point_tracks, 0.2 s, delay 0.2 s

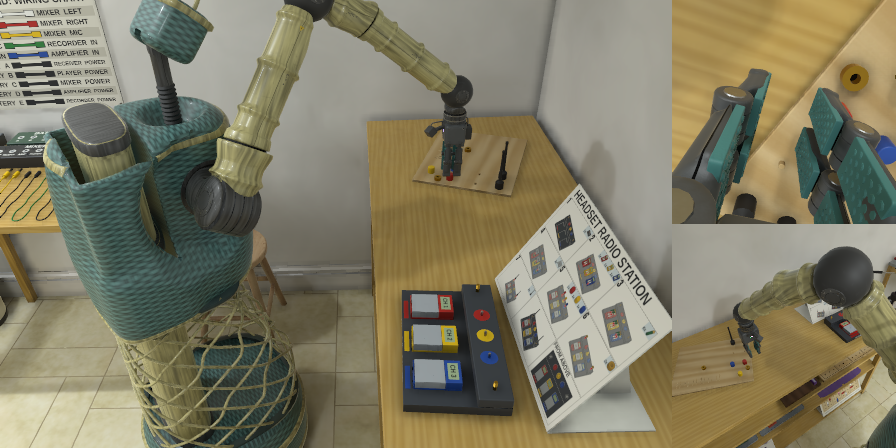R 338 -168 1648, 4 83 55, 4 -56 83, 31. Base. Camera 901, -5 -82 -57
0: (452.8, 128.3, 1.582)
1: (451.0, 170.1, 1.627)
2: (448.8, 162.0, 1.669)
base: (0.000, 0.000, 0.000)

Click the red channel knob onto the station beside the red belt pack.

0: (453.5, 127.6, 1.633)
1: (451.7, 168.0, 1.680)
2: (449.5, 160.0, 1.722)
